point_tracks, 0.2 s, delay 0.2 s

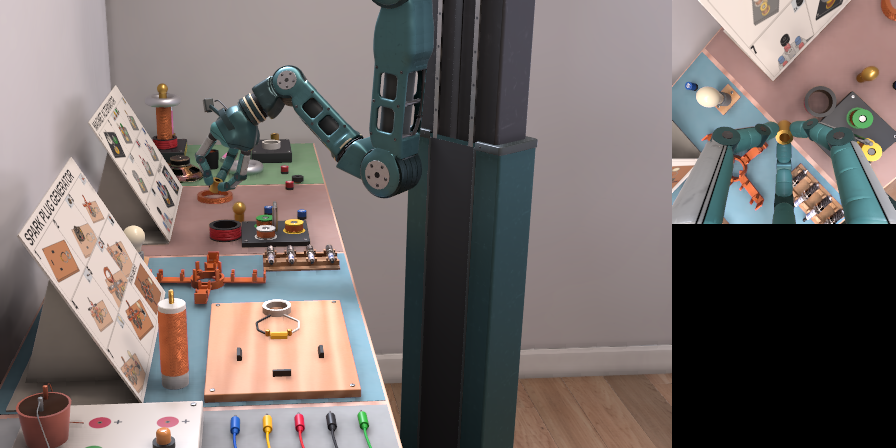R -234 -86 1915, -37 82 44, 89 17 43, 15, tips 0 -16 151, 14 8 151, -13 8 151. Base. Camera 1470, 1 -95 -31
0: (236.5, 127.3, 1.861)
1: (208.4, 177.9, 1.907)
2: (225.1, 181.3, 1.922)
3: (0.000, -0.016, 0.151)
4: (0.014, 0.008, 0.151)
5: (-0.013, 0.008, 0.151)
base: (0.000, 0.000, 0.000)

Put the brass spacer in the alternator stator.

0: (257.4, 116.0, 1.920)
1: (248.1, 172.7, 1.964)
2: (258.1, 173.0, 1.968)
3: (0.000, -0.006, 0.146)
4: (0.002, 0.001, 0.144)
5: (-0.001, 0.001, 0.144)
